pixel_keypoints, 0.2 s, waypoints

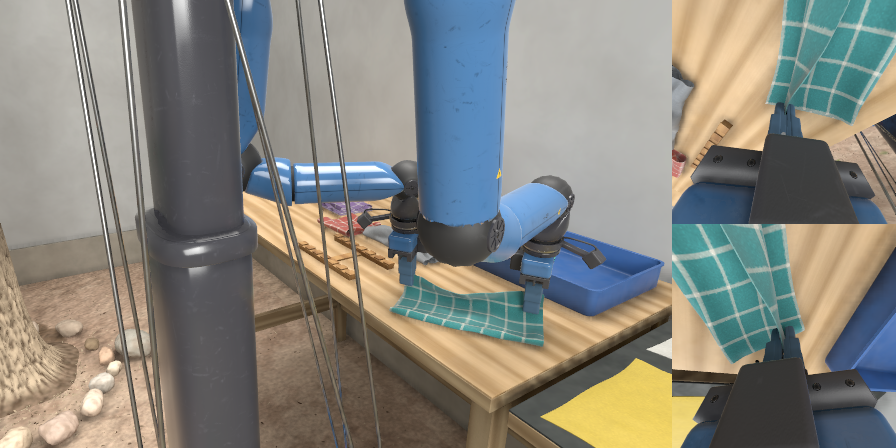R 370 151 929, 7 87 48, 44 -46 77, 6. L 150 112 1032, 7 87 49, -44 46 -77, 2. Base. Camera 478, 1 -95 -32

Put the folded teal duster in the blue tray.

R702542508692627508693617503 L571509507568588503573577508 B500500500
